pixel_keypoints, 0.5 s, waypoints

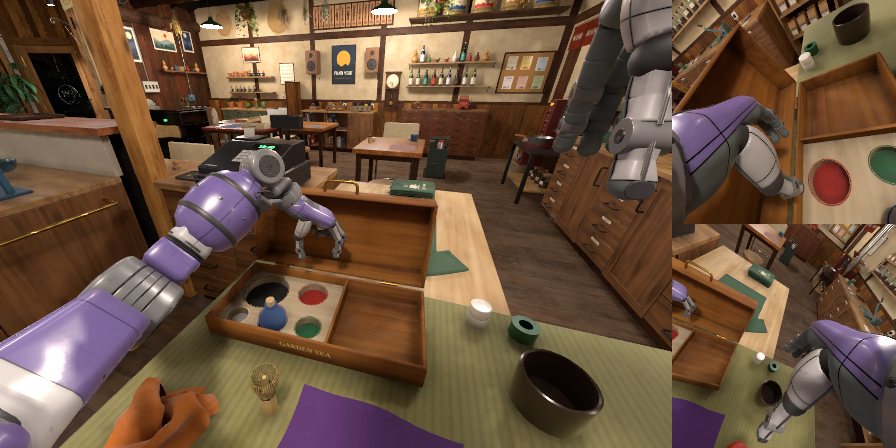R 171 -47 169, 0 89 46, 48 -41 78, 96, tips 15 -12 123, 21 106 124, 4 106 125, -13 107 122. L -39 66 593, -1 88 47, -98 8 -17, 62, tips 15 -9 125, 24 -85 126, 7 -86 125, -10 -40 66. Base. Head 29 28. Camera 466, 0 -89 -46

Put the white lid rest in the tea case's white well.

R874078497 L570514350543601345579583383t500502500i500498500m500499500r500500500
